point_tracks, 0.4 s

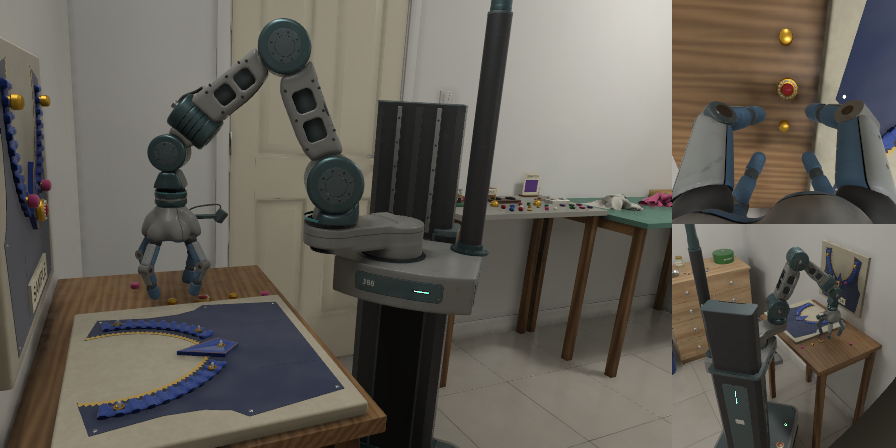R -329 118 972, -6 97 22, -35 19 -92, 77, tips 0 -45 158, 51 0 158, 0 50 158, -51 0 158. Base. Camera 400, 6 -97 -22
0: (170.5, 223.5, 0.945)
1: (186.7, 274.5, 1.017)
2: (154.8, 289.0, 0.928)
3: (0.000, -0.045, 0.158)
4: (0.051, 0.000, 0.158)
5: (0.000, 0.050, 0.158)
6: (-0.051, 0.000, 0.158)
base: (0.000, 0.000, 0.000)

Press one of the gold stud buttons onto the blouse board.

0: (170.3, 223.6, 0.944)
1: (181.8, 276.7, 1.002)
2: (159.9, 286.6, 0.941)
3: (0.000, -0.032, 0.156)
4: (0.033, 0.000, 0.156)
5: (0.000, 0.032, 0.156)
6: (-0.033, 0.000, 0.156)
